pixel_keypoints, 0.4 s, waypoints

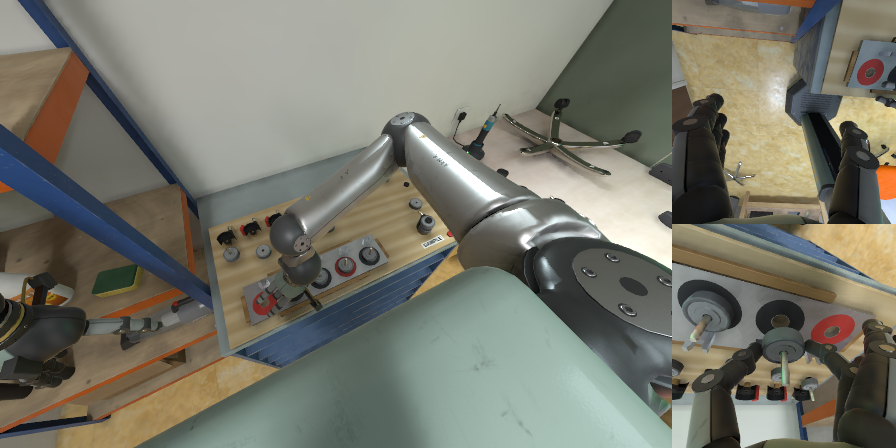R -129 173 641, -27 39 88, -68 56 -46, 46, tips 0 -33 145, 23 89 139, 0 30 146, -23 90 140. L -409 215 396, 0 58 81, 90 -35 26, 126, tips 0 76 145, 23 -74 147, 0 -74 147, -23 -74 147. Base. Camera 1553, 0 -58 -81

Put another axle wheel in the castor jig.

R459579510461581503447598514t500504499i500500500m500494499r500505496 L195661500 B500500500
